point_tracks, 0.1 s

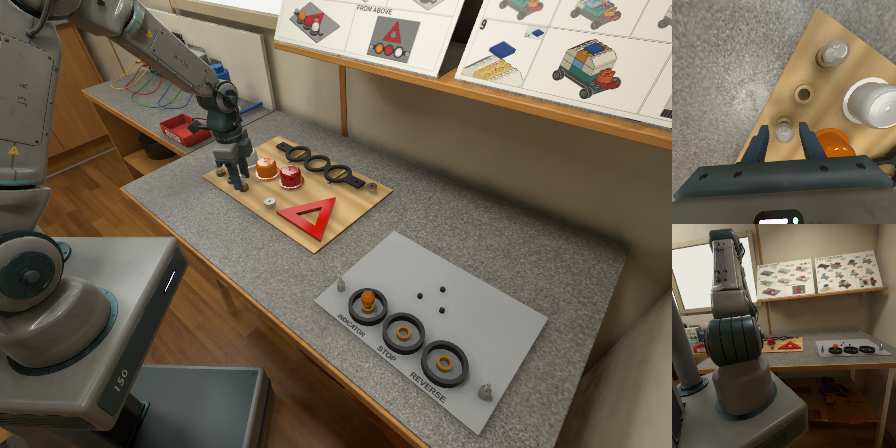R -248 -117 923, 5 73 68, 15 -68 72, 41. Base. Camera 1355, -5 -73 -68
0: (228.7, 137.2, 0.842)
1: (236.4, 185.3, 0.901)
2: (244.4, 171.6, 0.945)
base: (0.000, 0.000, 0.000)

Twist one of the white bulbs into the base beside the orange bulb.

0: (228.7, 137.2, 0.842)
1: (237.9, 182.8, 0.909)
2: (243.0, 173.9, 0.937)
